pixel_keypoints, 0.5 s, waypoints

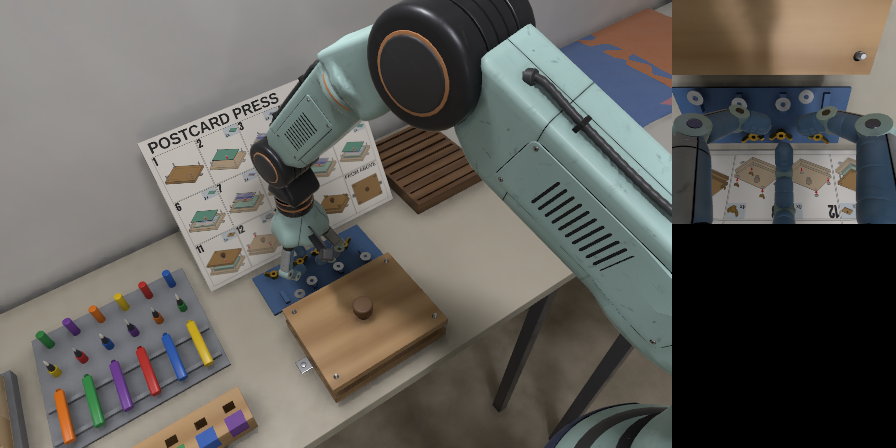R -50 69 891, 9 67 74, -100 7 5, 26, tips 0 -22 133, 17 10 132, -18 10 132. Base. Camera 1559, -8 -66 -75

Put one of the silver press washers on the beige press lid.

R464505526484569523461572523t500502500i501500500m499500500 B500500500
